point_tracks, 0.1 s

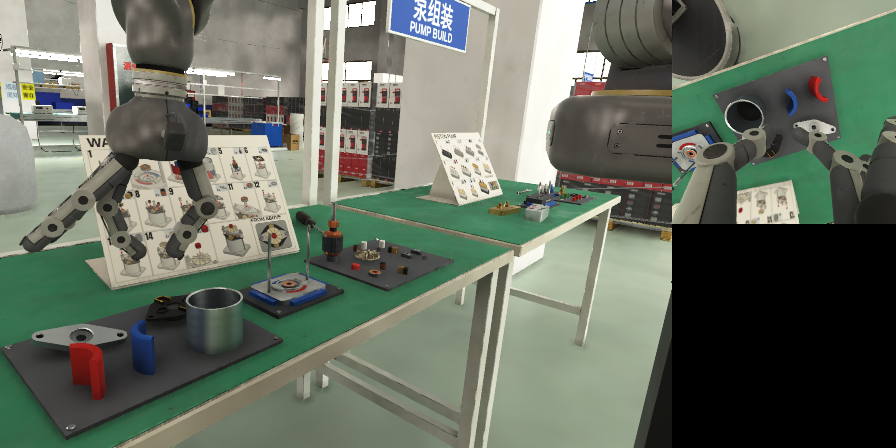R -225 22 569, -11 97 21, -88 0 -47, 22, tips 0 -24 176, 30 125 157, 0 21 178, -30 116 164. Base. Camera 328, 5 -97 -24
0: (157.7, 144.3, 0.544)
1: (172.7, 240.5, 0.579)
2: (137.2, 241.2, 0.560)
3: (0.000, -0.024, 0.176)
4: (0.030, 0.125, 0.157)
5: (0.000, 0.021, 0.178)
6: (-0.030, 0.116, 0.164)
base: (0.000, 0.000, 0.000)

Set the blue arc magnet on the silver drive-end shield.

0: (143.2, 154.9, 0.530)
1: (158.6, 252.7, 0.566)
2: (121.6, 254.2, 0.544)
6: (-0.030, 0.121, 0.160)
